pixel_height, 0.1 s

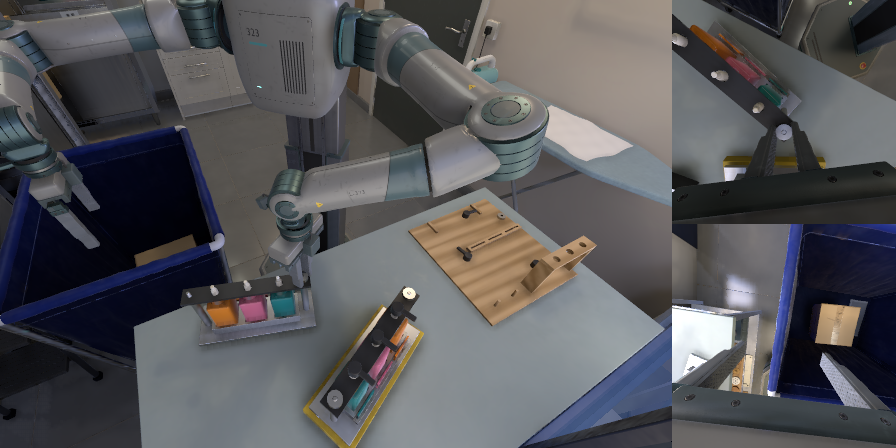R -597 559 504, 0 100 0, -46 0 89, 128. L -72 614 390, 0 100 0, 49 0 87, 25. Base. Camera 789, 1 74 67, 100 -1 0

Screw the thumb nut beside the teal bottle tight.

R091222229 L301275175500576500495 B500500500
